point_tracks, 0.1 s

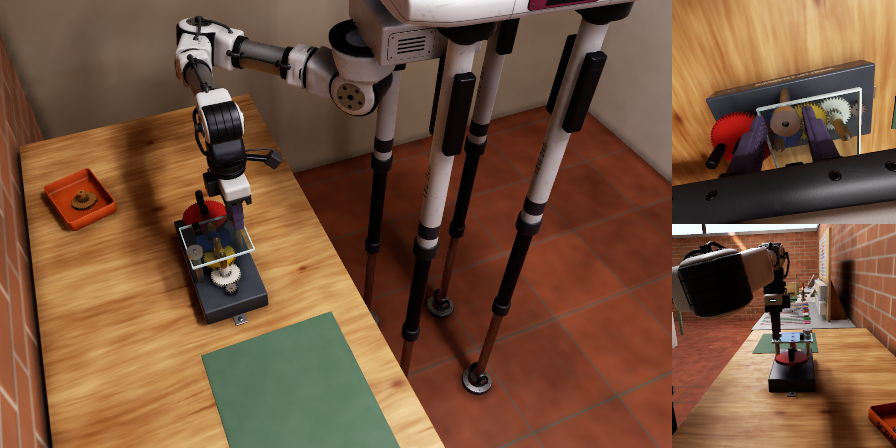R -197 -17 1209, -2 69 72, 40 67 -63, 38. Base. Camera 1850, 1 -69 -73
0: (227.2, 168.0, 1.122)
1: (229.2, 204.8, 1.227)
2: (238.2, 224.5, 1.191)
base: (0.000, 0.000, 0.000)

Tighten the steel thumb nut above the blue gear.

0: (226.7, 167.8, 1.121)
1: (230.0, 211.8, 1.213)
2: (236.9, 216.9, 1.204)
